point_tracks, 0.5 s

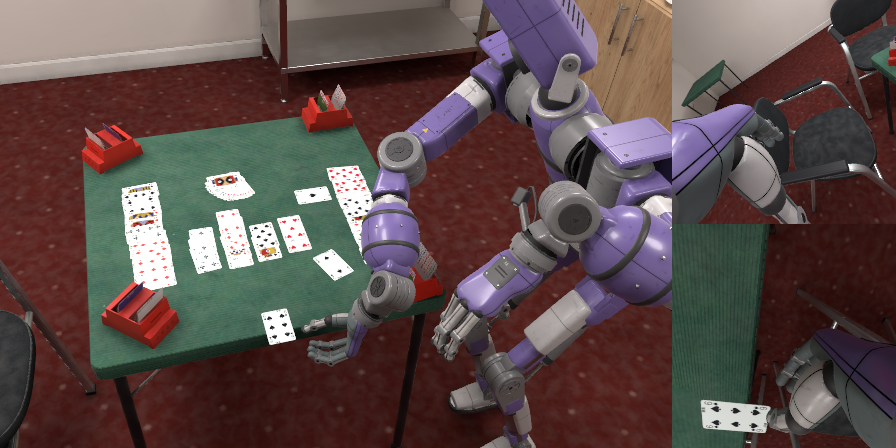R -50 235 1410, -95 15 27, 27 83 49, 29, tips 15 25 125, 21 69 126, 4 69 125, -12 69 122. L 199 149 992, -3 74 67, 88 -30 37, 96, tips 15 12 123, 21 -106 124, 4 -106 125, -13 -107 122. Camera 1131, 3 -74 -67
0: (367.0, 330.4, 1.378)
1: (307.6, 327.6, 1.398)
2: (314.4, 345.3, 1.422)
3: (0.015, 0.025, 0.125)
4: (0.021, 0.069, 0.126)
5: (0.004, 0.069, 0.125)
6: (-0.012, 0.069, 0.122)
10: (486.4, 268.2, 0.912)
11: (502.8, 311.9, 1.014)
12: (438.6, 340.0, 0.971)
13: (0.015, 0.012, 0.123)
14: (0.021, -0.106, 0.124)
15: (0.004, -0.106, 0.125)
16: (-0.013, -0.107, 0.122)

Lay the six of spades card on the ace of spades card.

0: (362.3, 331.9, 1.382)
1: (303.6, 330.4, 1.404)
2: (309.5, 345.5, 1.425)
3: (0.015, 0.030, 0.125)
4: (0.021, 0.065, 0.125)
5: (0.004, 0.065, 0.125)
6: (-0.012, 0.065, 0.122)
10: (486.3, 268.0, 0.912)
11: (502.7, 311.7, 1.014)
12: (438.5, 339.8, 0.971)
